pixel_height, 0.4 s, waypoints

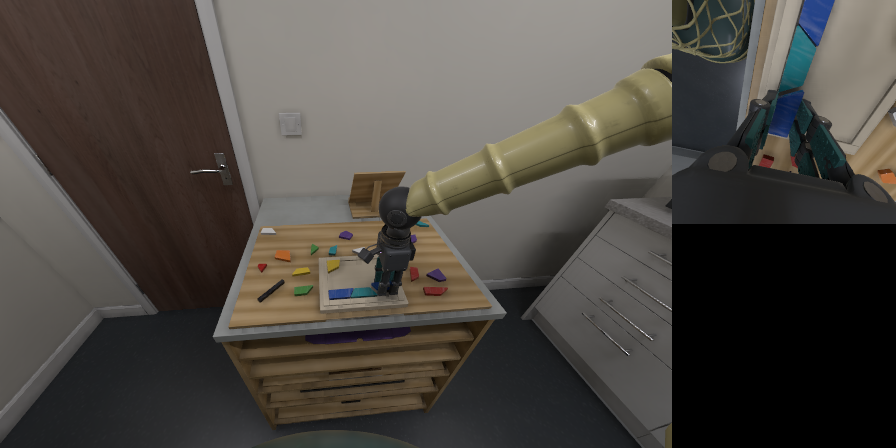R 131 466 388, 0 100 1, -9 -1 100, 26. Base. Camera 532, 0 58 82, 100 0 0

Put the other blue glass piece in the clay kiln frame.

R385284060500500500490
